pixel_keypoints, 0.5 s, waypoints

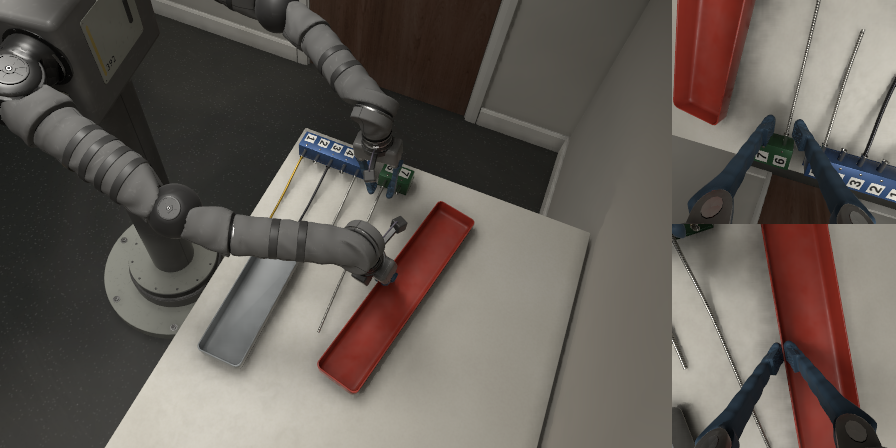R 104 115 1275, 26 29 92, 80 46 -38, 2. L 106 -84 1352, 12 56 82, -92 -24 30, 28. Camera 1998, 3 -52 -85

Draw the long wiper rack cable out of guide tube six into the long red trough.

R534557502541571502546576505 L541395499534442500554449499
